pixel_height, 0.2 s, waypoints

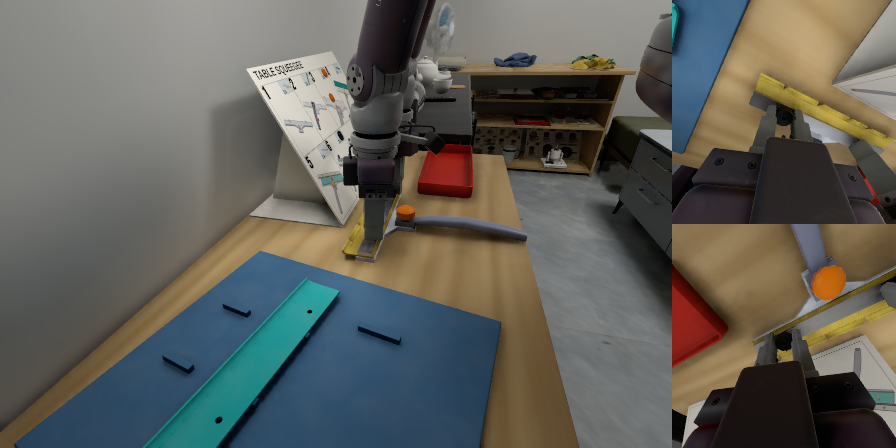R 96 279 633, 1 100 0, -60 0 -80, 24. L 49 280 491, -1 100 0, 3 0 100, 24. Base. Camera 314, -2 48 87, 100 4 0

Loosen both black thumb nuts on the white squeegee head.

R390189035500500500515 L372226034500500500515 B500500500
